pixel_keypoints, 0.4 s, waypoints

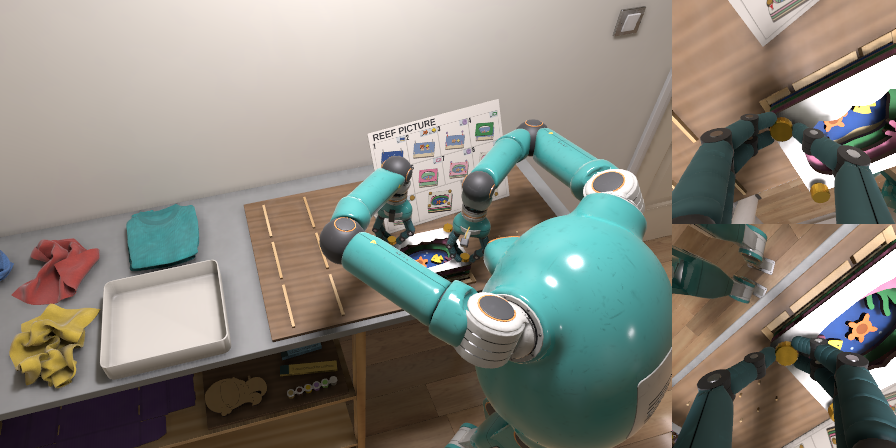R 338 83 1422, 4 72 69, -93 -22 29, 16, tips 0 -16 145, 12 16 146, -12 17 146. L 153 39 1476, 4 71 71, 96 17 -22, 16, tips 0 16 145, 12 -16 147, -12 -17 147. Base. Camera 1174, -4 -71 -71

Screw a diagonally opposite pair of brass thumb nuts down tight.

R634496500629550498626542501t500511496i500492497m500490497 L557472499557525497554517501t500489496i500509497m500510497
